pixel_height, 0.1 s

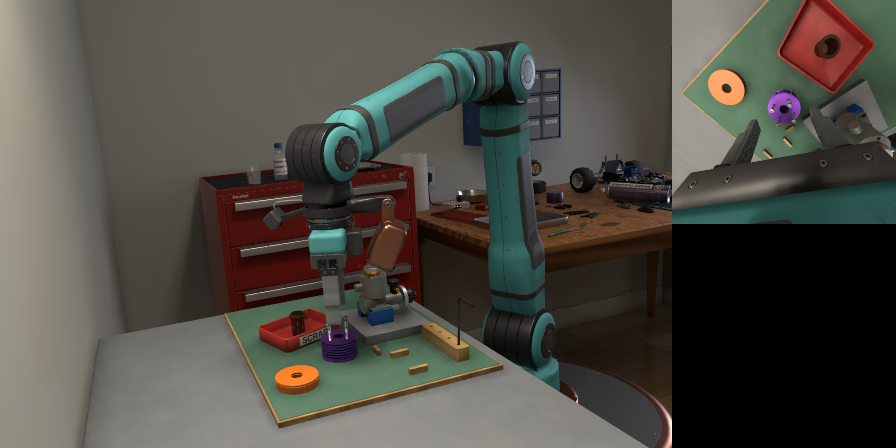R -22 286 790, 0 100 0, 8 0 100, 70. Camera 372, -2 20 98, 100 8 0

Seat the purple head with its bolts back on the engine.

R336314073500500500500
